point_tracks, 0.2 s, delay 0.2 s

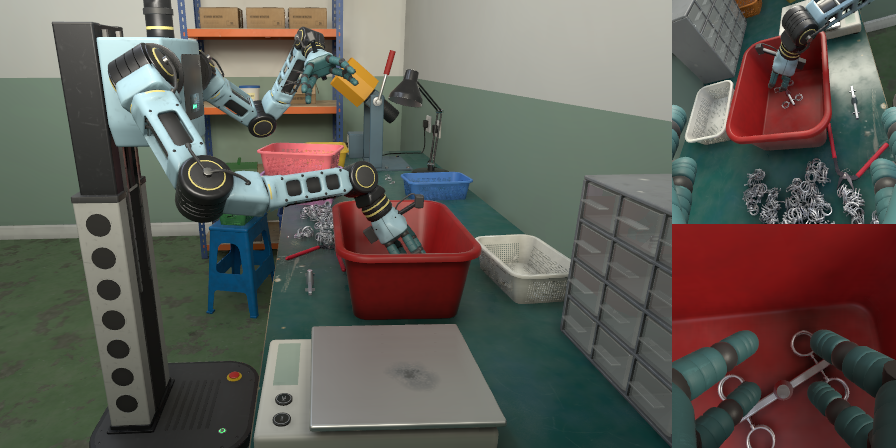R 170 83 1044, 58 78 22, -7 31 -95, 30, tips 19 -23 131, 19 24 131, -19 23 131, -19 -23 131. L -17 -363 1295, 27 75 -61, -93 36 2, 112, tips 19 66 131, 19 -66 131, -19 -66 131, -19 66 131. Camera 487, 0 -95 -32
0: (383.8, 217.8, 1.018)
1: (414.6, 258.0, 1.067)
2: (416.7, 267.2, 1.020)
3: (0.019, -0.023, 0.131)
4: (0.019, 0.024, 0.131)
5: (-0.019, 0.023, 0.131)
6: (-0.019, -0.023, 0.131)
10: (317.0, 59.3, 1.367)
11: (305.1, 93.4, 1.296)
12: (352.0, 75.1, 1.293)
13: (0.019, 0.066, 0.131)
14: (0.019, -0.066, 0.131)
15: (-0.019, -0.066, 0.131)
16: (-0.019, 0.066, 0.131)

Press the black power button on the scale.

0: (385.3, 161.7, 0.983)
1: (418.2, 208.6, 1.017)
2: (417.3, 213.4, 0.985)
3: (0.019, -0.014, 0.131)
4: (0.019, 0.015, 0.131)
5: (-0.019, 0.015, 0.131)
6: (-0.019, -0.015, 0.131)
10: (317.0, 59.3, 1.367)
11: (305.1, 93.5, 1.296)
12: (351.9, 75.0, 1.293)
